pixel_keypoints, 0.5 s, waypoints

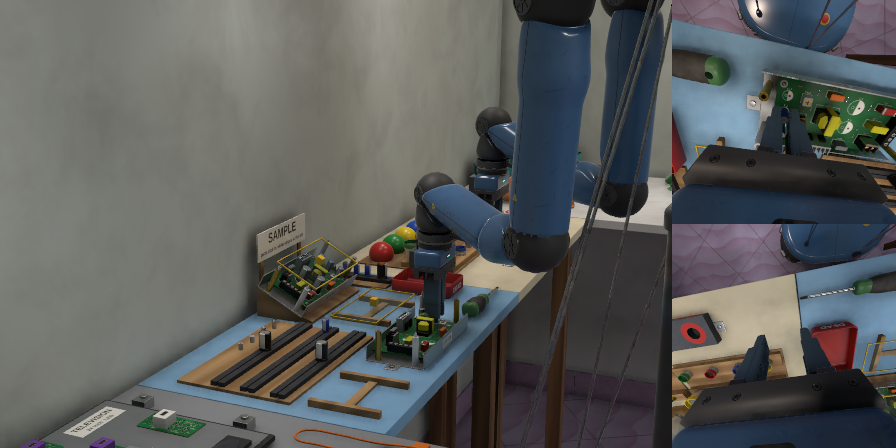R 327 12 2127, 0 97 24, -42 22 -88, 45. L 183 160 1870, 1 97 24, -42 22 -88, 11. Base. Camera 650, -1 -97 -24

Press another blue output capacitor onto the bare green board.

R654424500 L598534500593632496601621503 B500500500
